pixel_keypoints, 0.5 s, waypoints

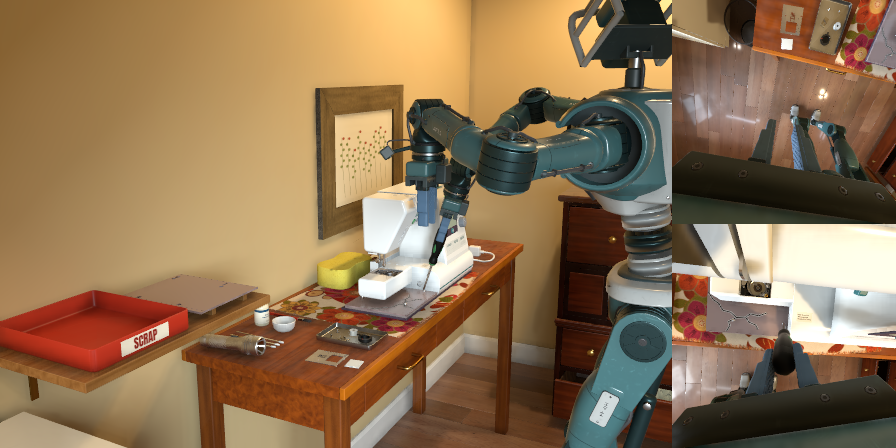R 290 31 1886, -23 90 38, 21 -33 92, 25. L 184 -10 1385, 1 98 21, 51 -19 84, 23. Base. Camera 1382, -2 -98 -21

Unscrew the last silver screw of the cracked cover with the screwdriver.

R617456500601514509607516491 L590403500 B500500500
